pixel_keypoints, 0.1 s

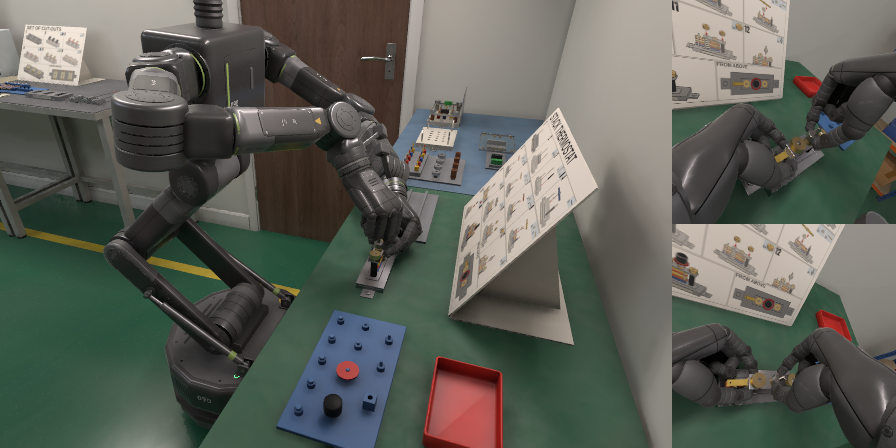R 81 31 788, -1 86 51, 69 37 -62, 5, tips 14 32 124, 15 60 126, 7 44 67, -10 41 59, -21 40 54. L 93 49 834, -55 75 -37, -78 -31 54, 6, tips 15 -32 124, 16 -61 125, 7 -44 66, -10 -42 58, -22 -41 53. Base. Camera 491, 1 -87 -50

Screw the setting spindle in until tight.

R546435502540519501544527501t501502500i500498500m500500500r500500500l500499501 L575469500543534499551538502t500493498i500503499m500500500r500500500l500500500 B500500500
